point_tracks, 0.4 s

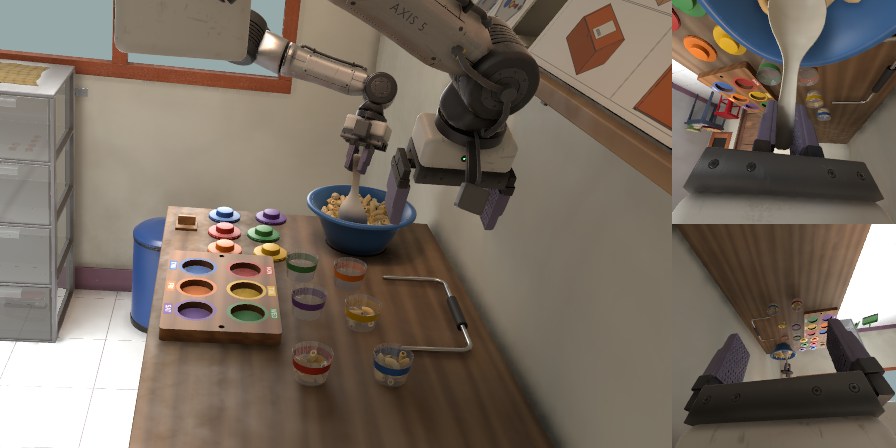R 113 -17 858, -18 74 65, -98 -6 -20, 94. L 44 -126 1747, -30 95 -7, 91 27 -31, 18. Base. Camera 775, 13 -91 -39
0: (472.7, 113.6, 0.780)
1: (490.6, 210.0, 0.869)
2: (389.1, 203.6, 0.846)
10: (371.6, 113.2, 1.756)
11: (363.1, 167.2, 1.741)
12: (347.0, 162.9, 1.753)
base: (0.000, 0.000, 0.000)

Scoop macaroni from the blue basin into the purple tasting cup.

0: (472.8, 113.6, 0.780)
1: (490.7, 210.0, 0.869)
2: (389.2, 203.5, 0.846)
10: (359.5, 133.5, 1.714)
11: (352.1, 188.7, 1.738)
12: (343.6, 186.4, 1.744)
